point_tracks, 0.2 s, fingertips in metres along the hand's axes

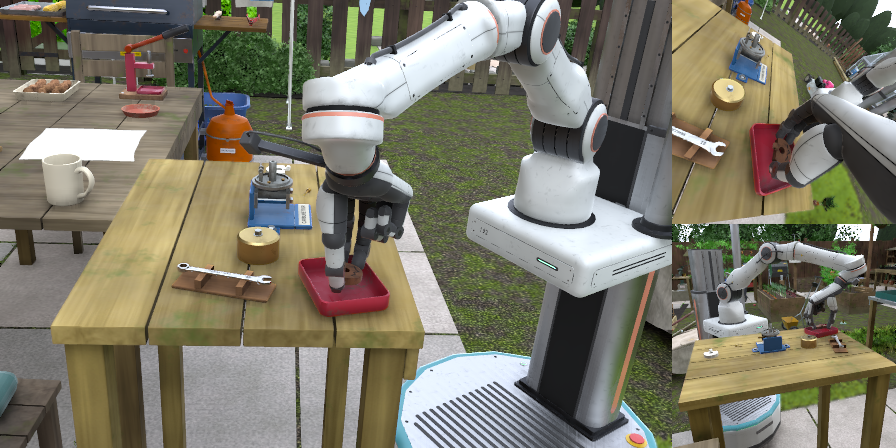R 12 59 949, -6 91 42, 30 -38 87, 45, tips 20 31 177, 34 96 178, 9 98 178, -14 61 79, -31 60 72. Base. Camera 477, 6 -91 -40
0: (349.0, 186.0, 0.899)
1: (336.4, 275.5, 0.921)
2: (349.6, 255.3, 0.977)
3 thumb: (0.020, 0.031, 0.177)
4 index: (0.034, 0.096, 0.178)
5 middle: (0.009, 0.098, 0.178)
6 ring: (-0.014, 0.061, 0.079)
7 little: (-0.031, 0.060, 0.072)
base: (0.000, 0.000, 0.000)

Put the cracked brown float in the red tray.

0: (348.8, 193.3, 0.903)
1: (337.8, 279.8, 0.931)
2: (348.0, 264.0, 0.975)
3 thumb: (0.020, 0.038, 0.176)
4 index: (0.033, 0.093, 0.177)
5 middle: (0.009, 0.094, 0.177)
